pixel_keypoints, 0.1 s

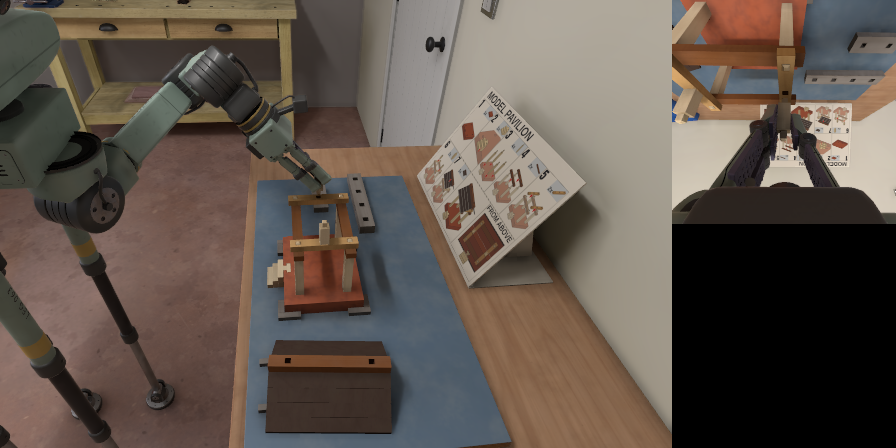R -37 -91 790, 61 55 56, -12 -64 76, 15. Base. Camera 670, 3 -76 -65

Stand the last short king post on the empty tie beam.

R435363503480432510479423495 B500500500
